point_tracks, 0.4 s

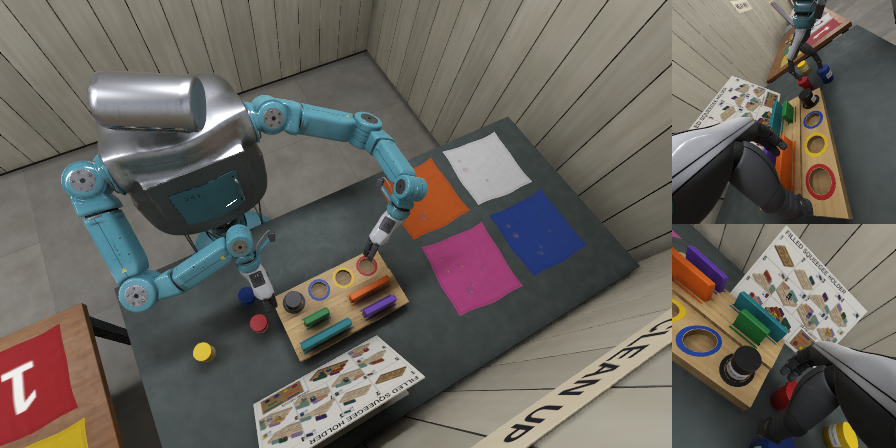R -205 207 1107, -5 41 91, 40 84 -36, 68, tips 15 5 125, 21 89 125, 4 89 125. L 120 59 1129, -6 42 91, 52 -76 39, 75, tips 15 -2 124, 21 -92 125, 4 -92 126. Base. Camera 2016, 6 -42 -91
0: (261.0, 281.3, 0.998)
1: (261.4, 279.0, 1.123)
2: (271.4, 305.9, 1.091)
3: (0.015, 0.005, 0.125)
4: (0.021, 0.089, 0.125)
5: (0.004, 0.089, 0.125)
10: (381.1, 226.0, 1.021)
11: (381.7, 230.3, 1.148)
12: (366.8, 254.6, 1.111)
13: (0.015, -0.002, 0.124)
14: (0.021, -0.092, 0.125)
15: (0.004, -0.092, 0.126)
base: (0.000, 0.000, 0.000)

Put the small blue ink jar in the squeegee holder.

0: (239.1, 280.3, 1.009)
1: (243.9, 277.0, 1.136)
2: (248.7, 305.5, 1.101)
3: (0.015, 0.004, 0.125)
10: (381.1, 226.0, 1.021)
11: (381.7, 230.3, 1.148)
12: (366.8, 254.7, 1.111)
